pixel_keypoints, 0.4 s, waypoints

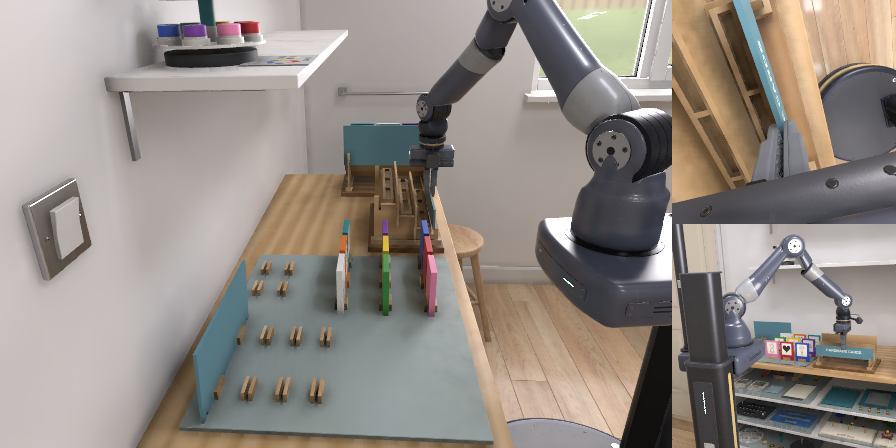R 251 -89 1350, 3 91 41, 100 1 -8, 4. Base. Camera 581, -2 -91 -40

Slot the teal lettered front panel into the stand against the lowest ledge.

R593387502588452501594452502 B500500500
